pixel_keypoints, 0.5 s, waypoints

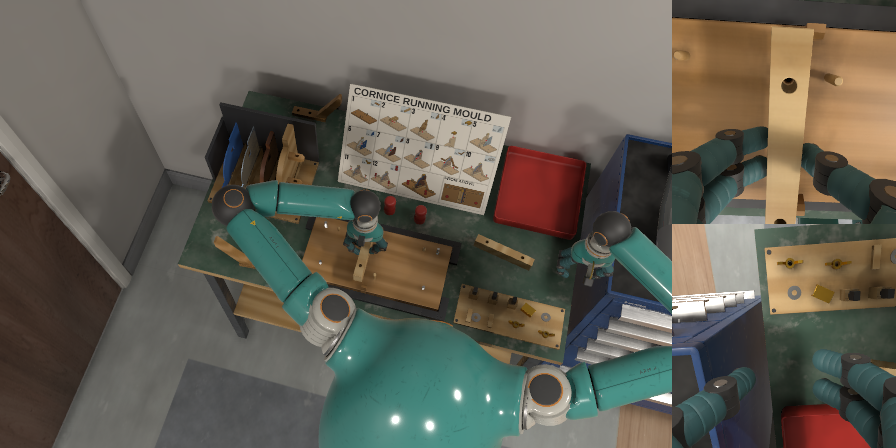R 564 111 1593, 4 43 90, -96 -24 16, 40, tips 0 -29 146, 12 28 147, -12 28 147. L 76 64 1787, 4 45 89, 96 22 -16, 17, tips 0 17 145, 12 -16 146, -12 -16 146. Base. Camera 1718, -3 -44 -90

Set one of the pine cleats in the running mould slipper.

R756539500756576500727564500t500500500i500500500m500500500 L528512514532542514524540512t500486494i500511496m500511496
